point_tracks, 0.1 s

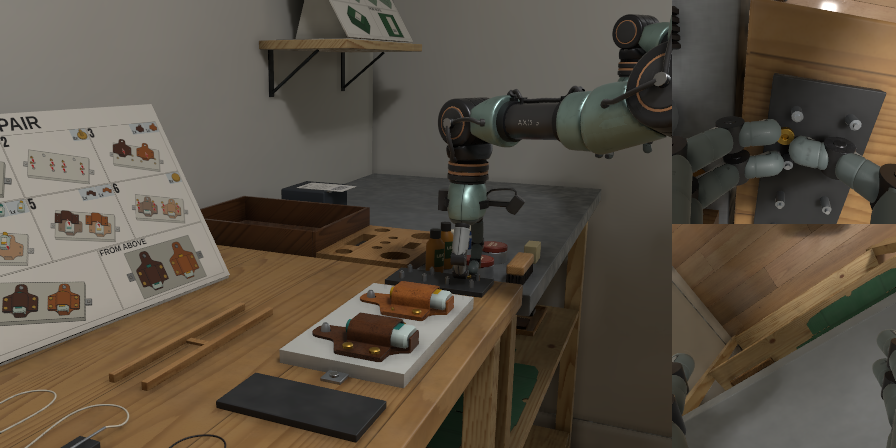R 606 -157 1461, 1 98 22, -83 13 -54, 126, tips 0 -75 146, 12 74 147, -12 74 147. L 195 80 1068, 0 97 22, -34 21 -92, 4, tips 0 12 130, 12 -10 131, -12 -7 130. Base. Camera 326, 0 -97 -22
0: (630.7, 89.1, 1.434)
1: (646.3, 145.2, 1.500)
2: (603.8, 150.1, 1.421)
3: (0.000, -0.075, 0.146)
4: (0.012, 0.074, 0.147)
5: (-0.012, 0.074, 0.147)
10: (466.0, 198.1, 1.041)
11: (461.5, 277.6, 1.057)
12: (464.2, 273.3, 1.079)
13: (0.000, 0.012, 0.130)
14: (0.012, -0.010, 0.131)
15: (-0.012, -0.007, 0.130)
base: (0.000, 0.000, 0.000)

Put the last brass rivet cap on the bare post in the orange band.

0: (630.6, 89.0, 1.434)
1: (646.3, 145.2, 1.500)
2: (603.8, 150.0, 1.421)
10: (466.2, 196.9, 1.040)
11: (461.9, 276.2, 1.057)
12: (464.3, 272.4, 1.077)
13: (0.000, 0.010, 0.129)
14: (0.012, -0.008, 0.129)
